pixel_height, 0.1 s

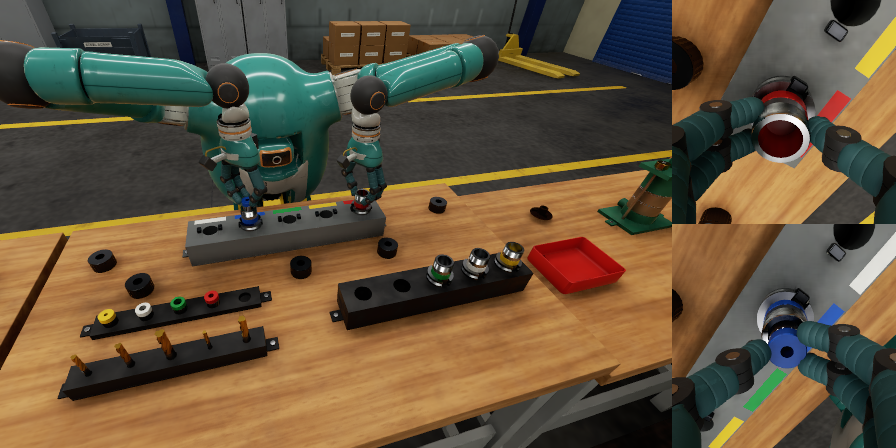R -179 414 590, 0 100 2, -82 -1 57, 16, tips 0 -17 145, 12 16 146, -12 16 147. L 76 444 662, 2 100 1, -70 1 71, 26, tips 0 22 144, 12 -20 146, -12 -22 146. Base. Camera 549, 2 63 78, 100 -3 0

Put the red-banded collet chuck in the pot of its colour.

R247200129500500500485t500511496i500491497m500491497 L360193106500500500485t500474488i500521492m500524491 B500500500
